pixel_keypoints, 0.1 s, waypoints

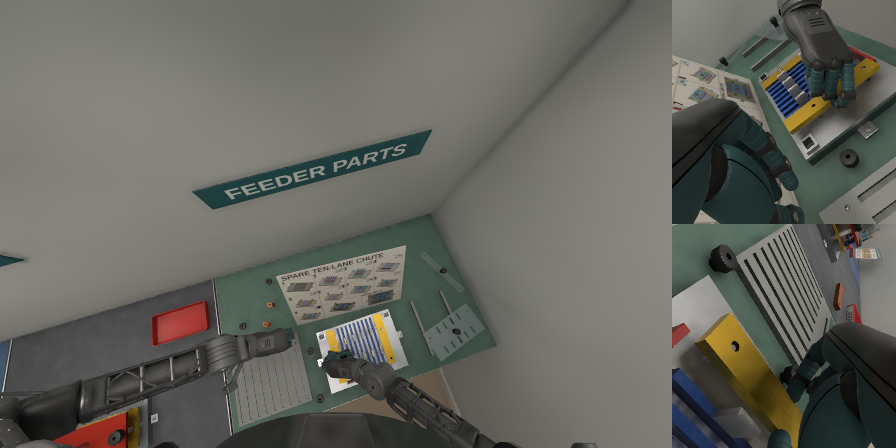R -2 461 838, -16 -11 98, -95 28 -13, 15, tips 17 26 107, 18 66 108, 6 45 63, -10 44 56. L -179 388 766, 0 36 93, -98 20 -8, 13, tips 15 -33 124, 21 -61 125, 4 -60 125, -13 -61 122. Base. Head 0 69. Camera 992, 0 -36 -93

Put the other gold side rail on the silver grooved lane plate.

R505727509501689507496691509t500507497i501491496m500499501r500500500 L436682500441677500449674499t500500500i500500499m500500500r500500500 B500500500 E500499
